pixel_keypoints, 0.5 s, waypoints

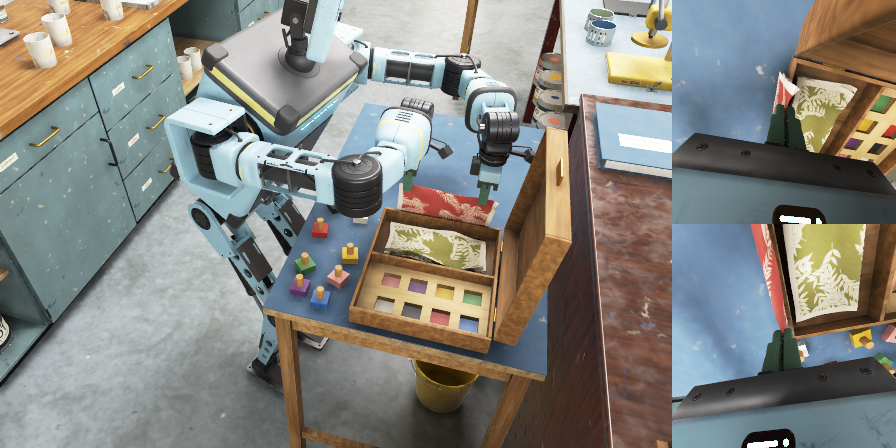R 184 -101 1387, 0 72 69, -27 67 -70, 2. L 366 -63 1345, 0 73 68, -27 66 -70, 2. Base. Camera 996, 0 -74 -67

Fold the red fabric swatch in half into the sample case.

R572401486569449491566461488 L652421485643483487643471491 B500500500
